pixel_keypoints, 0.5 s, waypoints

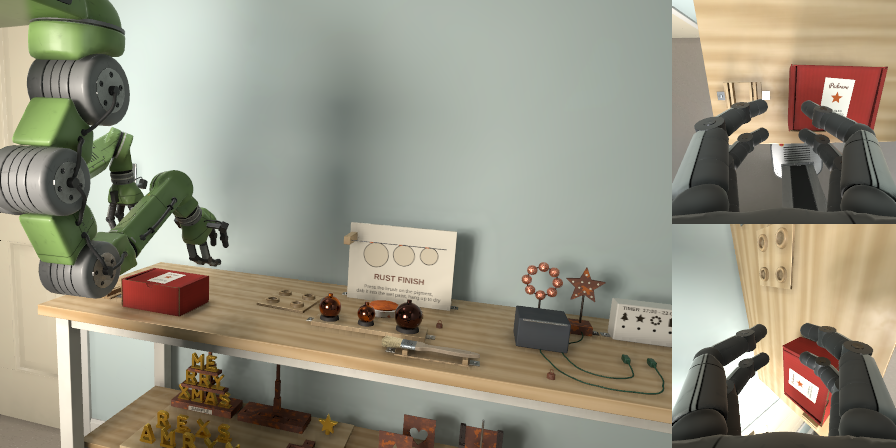R -314 71 1304, 19 59 78, -25 80 -54, 36, tips 19 -26 147, 18 26 147, -18 26 147, -18 -26 147. L -580 25 1428, 2 94 35, 95 10 -31, 36, tips 18 26 146, 18 -26 147, -18 -26 146, -18 26 147. Base. Camera 477, 5 -99 -16

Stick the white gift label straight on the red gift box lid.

R360498499382527497375549500t500500500i500500500m500500500r500500500 L290451499306513498288510500t500501500i500500500m500499500r500500500 B500500500
